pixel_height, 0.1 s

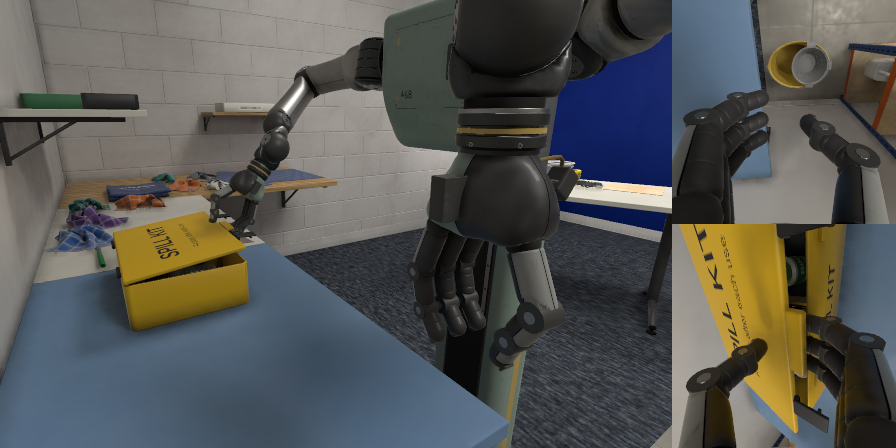R -284 264 925, -54 78 -33, 67 63 40, 33, tips 0 -26 145, 23 24 147, 0 24 147, -23 24 147. L 118 170 276, 1 100 0, 43 -1 -90, 31, tips 0 25 145, 23 -23 147, 0 -23 147, -23 -23 146. Base. Camera 412, 0 28 96, 100 -1 0

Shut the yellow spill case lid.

R222224142499500501499t500500500i500500500m500500500r500499500 L477330242500500500501t500500500i500500500m500500499r500500500 B500500500
